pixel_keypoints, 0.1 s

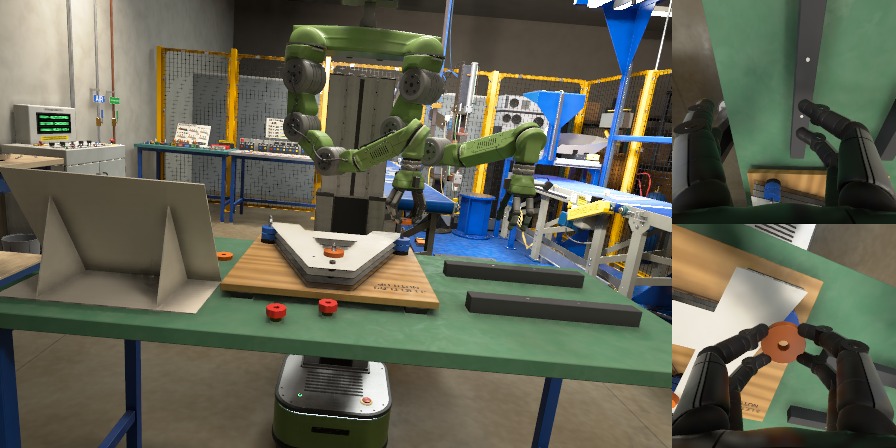R 208 -16 1359, -9 97 21, 95 2 32, 30, tips 19 -24 146, 18 22 145, -18 22 145, -18 -23 146. L 530 1 1323, -8 97 22, -3 22 -98, 91, tips 19 23 146, 18 -84 143, -18 -84 142, -18 23 146. Base. Camera 402, 8 -97 -21

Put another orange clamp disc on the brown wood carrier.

R572433500561490502572491498t499509497i502484495m502485495r502517494 L683440500684507497669493503t500500500i500500500m500499500r500500500 B500500500
